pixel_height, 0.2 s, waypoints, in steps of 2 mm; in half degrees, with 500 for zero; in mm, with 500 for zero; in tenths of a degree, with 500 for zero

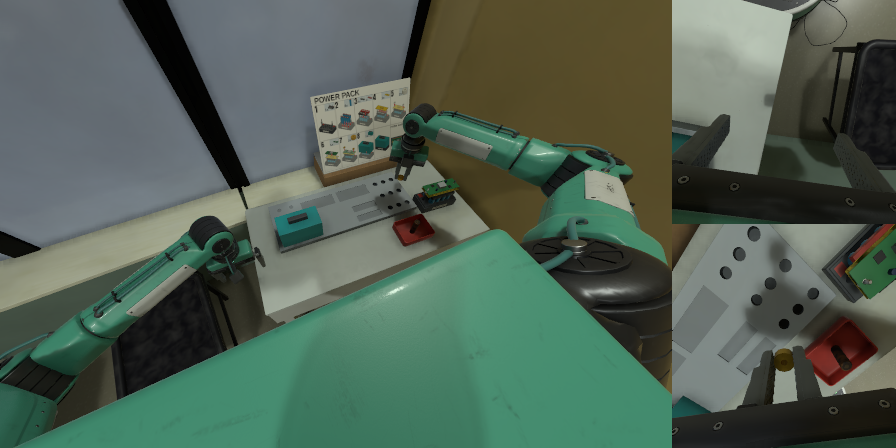R 231 567 581, 0 100 0, 96 0 -28, 19. L -284 649 260, 0 100 0, -91 0 -41, 110. Base. Camera 1495, 0 83 55, 100 0 0

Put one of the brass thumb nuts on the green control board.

R417174461500470499481 L242269423500500500500
